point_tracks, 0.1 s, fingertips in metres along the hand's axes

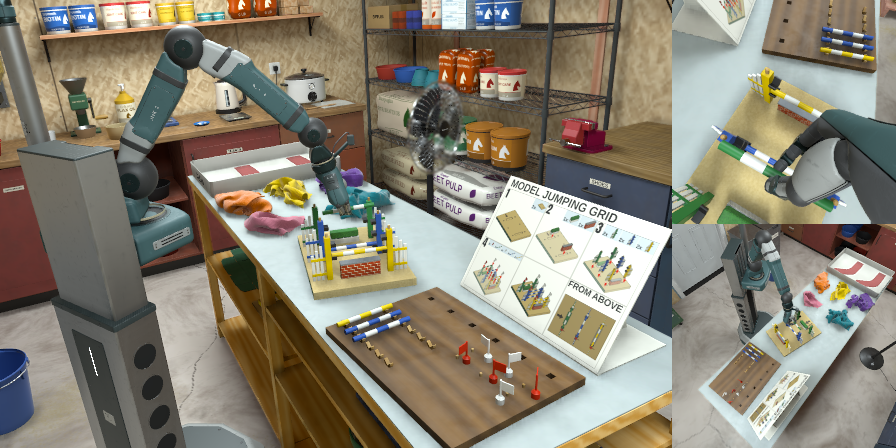R 31 -45 1492, 27 44 85, 17 85 -50, 1, tips 15 36 125, 16 58 125, 7 44 67. Base. Camera 684, -7 -93 -37
0: (334.4, 184.4, 1.390)
1: (345.6, 203.4, 1.497)
2: (347.0, 209.7, 1.487)
3 thumb: (0.015, 0.036, 0.125)
4 index: (0.016, 0.058, 0.125)
5 middle: (0.007, 0.044, 0.067)
base: (0.000, 0.000, 0.000)

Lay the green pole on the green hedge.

0: (332.0, 184.0, 1.446)
1: (342.6, 201.7, 1.554)
2: (343.7, 207.7, 1.545)
3 thumb: (0.016, 0.042, 0.123)
4 index: (0.017, 0.054, 0.124)
5 middle: (0.007, 0.044, 0.068)
